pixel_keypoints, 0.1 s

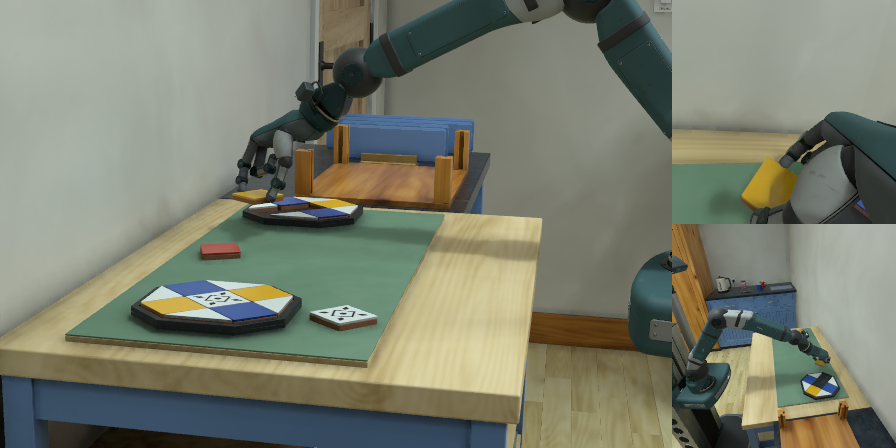R -121 -53 1720, -30 95 -9, -72 -17 67, 33, tips 16 14 125, 15 79 126, 7 44 64. Camera 408, 2 -97 -22

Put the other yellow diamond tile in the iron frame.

R456338527440447531425442526t501507500i501493499m500500500
